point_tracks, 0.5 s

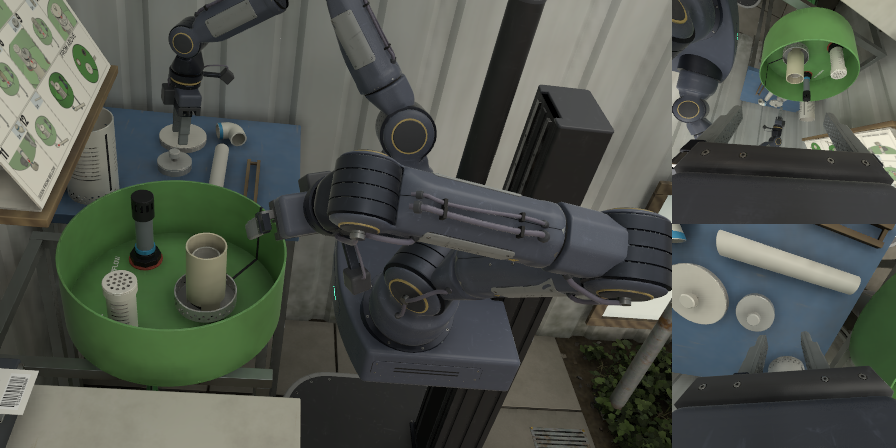R -343 -201 1508, -22 78 58, 38 62 -69, 44. L -51 -1 895, -36 14 92, -91 15 -38, 110. Base. Camera 1749, 13 -77 -63
0: (184.1, 82.5, 1.438)
1: (176.0, 124.1, 1.530)
2: (182.5, 139.6, 1.486)
10: (327.9, 207.6, 0.785)
11: (248.0, 229.9, 0.871)
12: (341.1, 214.5, 0.920)
base: (0.000, 0.000, 0.000)

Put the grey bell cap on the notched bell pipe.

0: (172.1, 94.9, 1.511)
1: (169.8, 133.4, 1.608)
2: (175.8, 148.5, 1.564)
10: (327.9, 207.4, 0.785)
11: (248.1, 229.7, 0.871)
12: (341.2, 214.3, 0.920)
